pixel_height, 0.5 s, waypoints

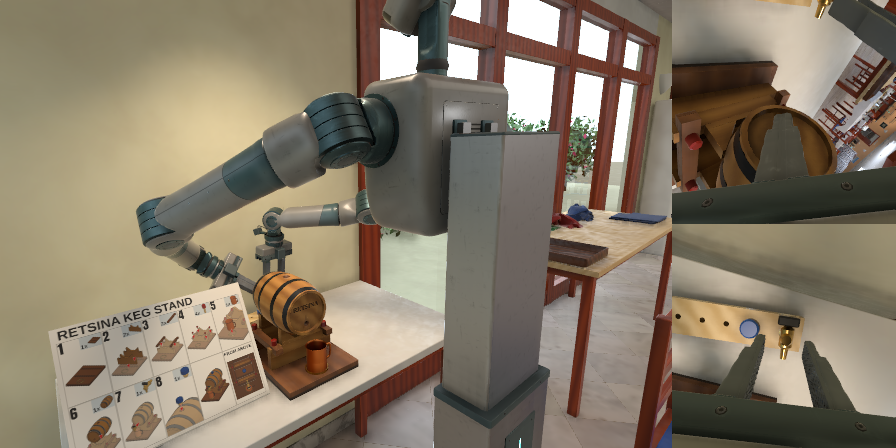R -241 513 1301, -8 99 7, 70 1 72, 48. L -238 474 1136, 79 57 20, 22 -58 78, 0. Base. Camera 636, -1 21 98, 100 3 0

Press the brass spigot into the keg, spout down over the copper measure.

R274285123 L265293162500500500501 B500500500
